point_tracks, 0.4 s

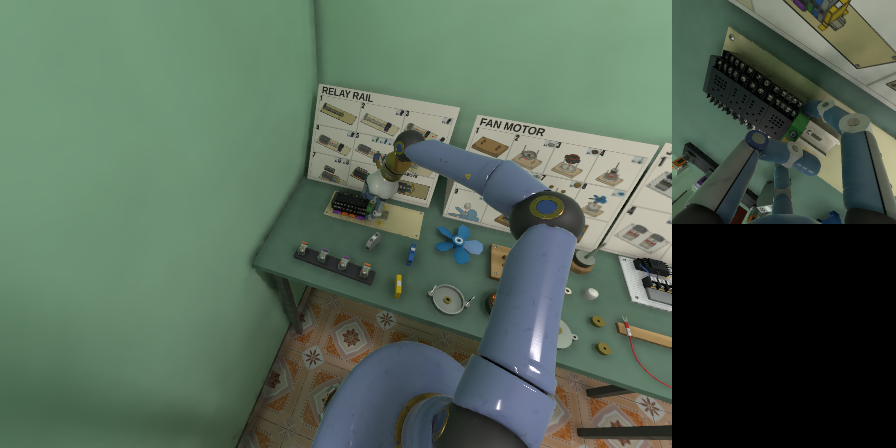R 98 -59 866, -31 51 81, 90 44 7, 52, tips 0 28 103, 33 16 149, -34 16 149. Base. Head 20 53. Camera 687, 0 -60 -80
0: (383.9, 179.8, 0.770)
1: (356.2, 199.0, 0.864)
2: (376.8, 209.3, 0.869)
3: (0.000, 0.028, 0.103)
4: (0.033, 0.016, 0.149)
5: (-0.034, 0.016, 0.149)
base: (0.000, 0.000, 0.000)
head: (0.352, 0.921)

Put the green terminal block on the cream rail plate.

0: (383.7, 179.9, 0.770)
1: (353.7, 197.8, 0.864)
2: (378.7, 210.3, 0.870)
4: (0.046, 0.023, 0.149)
5: (-0.047, 0.023, 0.149)
base: (0.000, 0.000, 0.001)
